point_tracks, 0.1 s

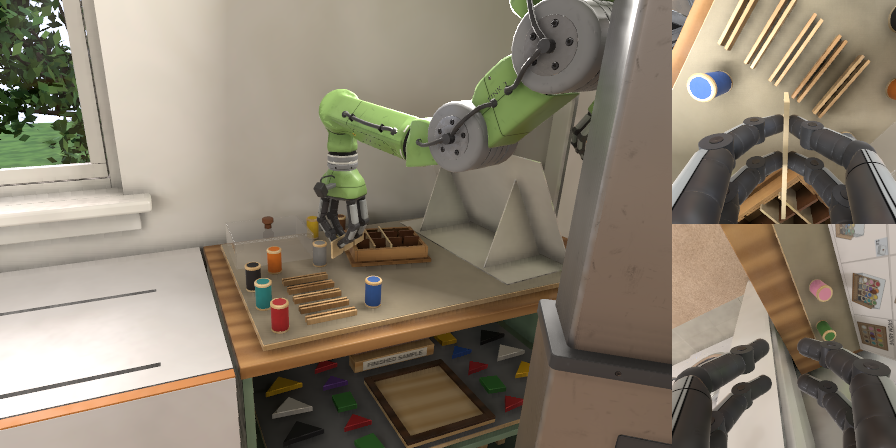R 631 -178 1181, -14 80 58, -99 -14 -4, 24, tips 18 -20 147, 18 20 147, -18 20 147, -18 -20 147. L 15 30 985, 1 95 33, -83 -17 53, 0, tips 18 8 145, 18 -6 146, -18 -6 146, -18 8 145. Base. Camera 494, 1 -94 -35
0: (612.4, 105.7, 1.111)
1: (597.8, 152.6, 1.182)
2: (580.8, 150.1, 1.180)
3: (0.018, -0.020, 0.147)
4: (0.018, 0.020, 0.147)
5: (-0.018, 0.020, 0.147)
6: (-0.018, -0.020, 0.147)
10: (341.9, 181.1, 0.946)
11: (338.3, 236.7, 0.991)
12: (346.4, 238.5, 0.980)
13: (0.018, 0.008, 0.145)
14: (0.018, -0.006, 0.146)
15: (-0.018, -0.006, 0.146)
16: (-0.018, 0.008, 0.145)
base: (0.000, 0.000, 0.000)

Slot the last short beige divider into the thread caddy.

0: (612.4, 105.7, 1.111)
1: (597.7, 152.7, 1.182)
2: (580.8, 150.1, 1.180)
3: (0.018, -0.020, 0.146)
10: (354.2, 177.3, 0.982)
11: (350.2, 231.3, 1.025)
12: (358.8, 232.5, 1.017)
13: (0.018, -0.012, 0.134)
14: (0.018, 0.025, 0.127)
15: (-0.018, 0.023, 0.127)
16: (-0.018, -0.021, 0.128)
